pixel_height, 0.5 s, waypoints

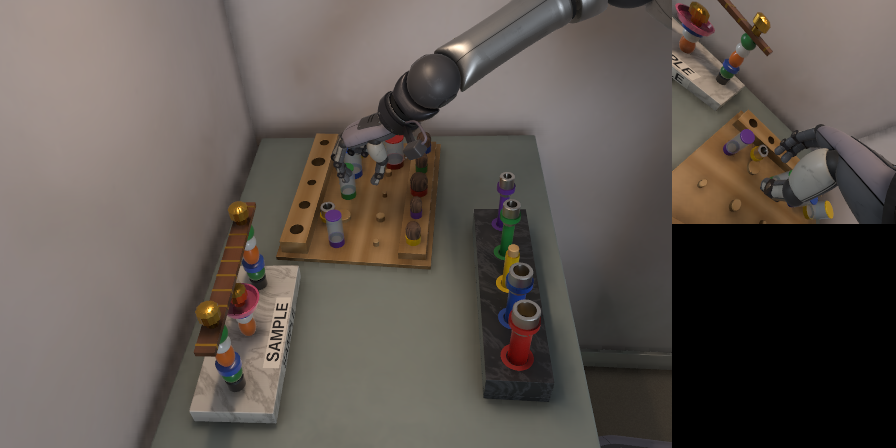R -19 572 712, -7 100 2, -95 -7 32, 31, tips 13 17 104, 20 61 105, 5 61 105, -9 34 56. Base. Camera 687, -7 68 73, 99 10 0

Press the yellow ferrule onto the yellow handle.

R325195065502484503501t500501500i500500500m500500500r500500500 B500500500
